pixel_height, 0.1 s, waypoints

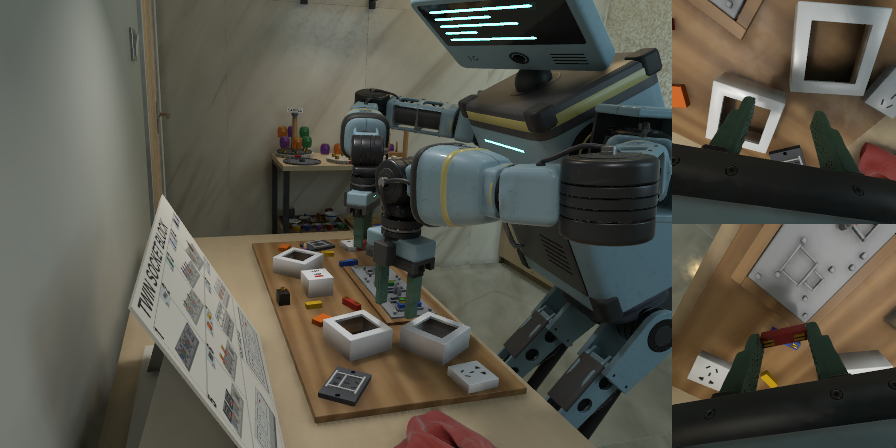R 74 374 1180, 0 100 0, -36 0 -93, 45. L 112 365 806, 0 100 0, 62 0 -78, 58. Base. Camera 460, 1 28 96, 100 -3 0

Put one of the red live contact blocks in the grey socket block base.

R365241086500520499493 L395302095500500500500 B500500500
